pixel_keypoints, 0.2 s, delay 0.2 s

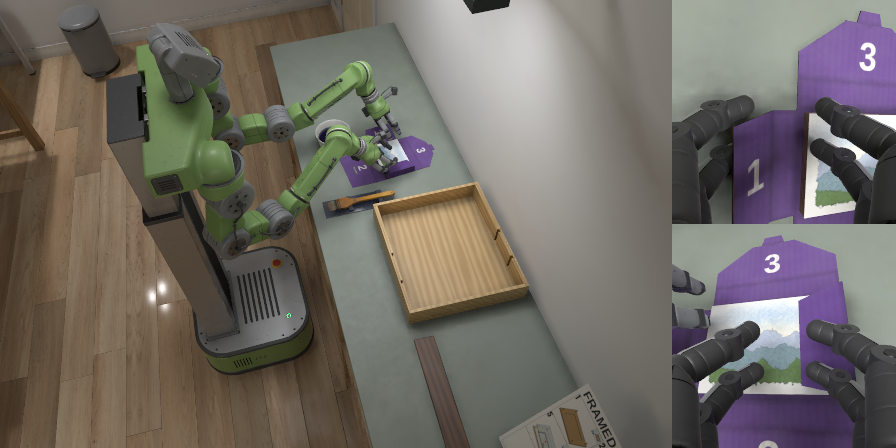R 173 -226 1873, 66 10 75, 34 85 -40, 34, tips 18 -25 147, 18 25 146, -18 25 147, -18 -25 147. L 192 -329 1968, 48 61 62, 29 56 -78, 44, tips 18 30 147, 18 -30 147, -18 -31 147, -18 30 147. Base. Camera 1429, -7 -59 -80

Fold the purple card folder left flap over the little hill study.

R528390503548393502553408504t500500500i500500500m500506502r500500500 L546326478563374478555359482t500507500i500493500m500492500r500507500 B500500500
